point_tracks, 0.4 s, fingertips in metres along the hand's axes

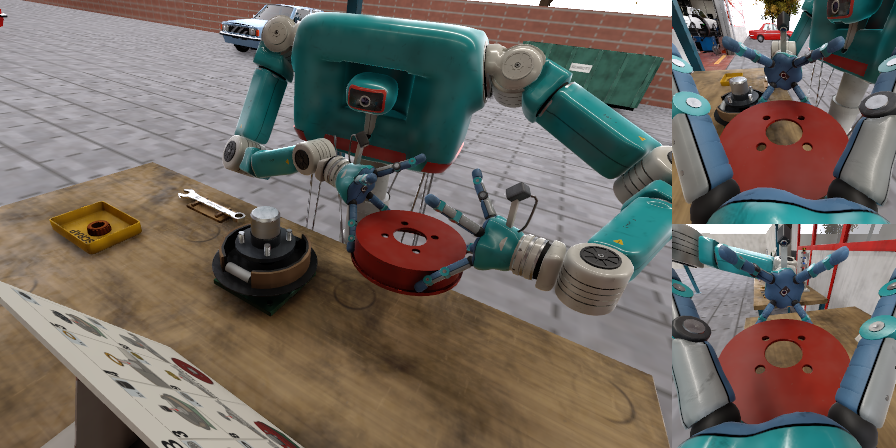R 106 -28 604, 71 53 -47, -61 79 -3, 126, tips 0 -104 101, 104 0 100, 0 105 98, -105 0 99. L 166 1 556, -73 -32 61, 49 -86 13, 126, tips 0 105 99, 103 0 101, 0 -105 98, -106 0 98. Base. Camera 488, 9 -85 -53
0: (345.9, 176.3, 0.660)
1: (419.3, 175.2, 0.606)
2: (369.7, 240.0, 0.601)
3 thumb: (0.000, -0.104, 0.101)
4 index: (0.104, 0.000, 0.100)
5 middle: (0.000, 0.105, 0.098)
6 ring: (-0.105, 0.000, 0.099)
10: (512.5, 250.3, 0.483)
11: (455.6, 185.6, 0.566)
12: (415.7, 262.6, 0.547)
13 thumb: (0.000, 0.105, 0.099)
14 index: (0.103, 0.000, 0.101)
15 middle: (0.000, -0.105, 0.098)
16 ring: (-0.106, 0.000, 0.098)
base: (0.000, 0.000, 0.000)

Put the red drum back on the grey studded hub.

0: (325.5, 138.9, 0.619)
1: (402.3, 127.4, 0.565)
2: (353.9, 199.4, 0.555)
3 thumb: (0.000, -0.105, 0.099)
4 index: (0.105, 0.000, 0.099)
5 middle: (0.000, 0.106, 0.098)
6 ring: (-0.106, 0.000, 0.098)
10: (482.2, 198.7, 0.467)
11: (428.9, 135.2, 0.541)
12: (384.0, 212.8, 0.525)
13 thumb: (0.000, 0.105, 0.100)
14 index: (0.105, 0.000, 0.098)
15 middle: (0.000, -0.105, 0.099)
16 ring: (-0.105, 0.000, 0.100)
